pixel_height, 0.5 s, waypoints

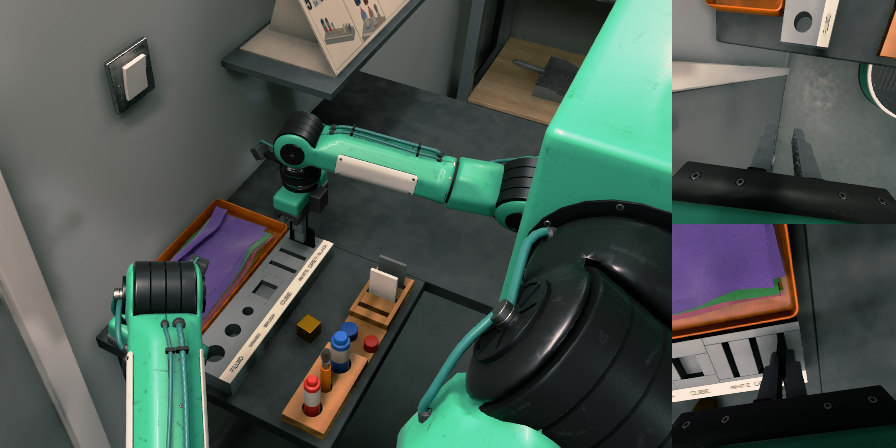R -42 895 909, 1 100 0, 46 0 89, 5. L -217 772 512, -23 96 13, 84 26 -47, 20. Base. Camera 947, 1 69 72, 100 -2 0

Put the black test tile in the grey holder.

R302232053500501501516 L153379175 B500500500
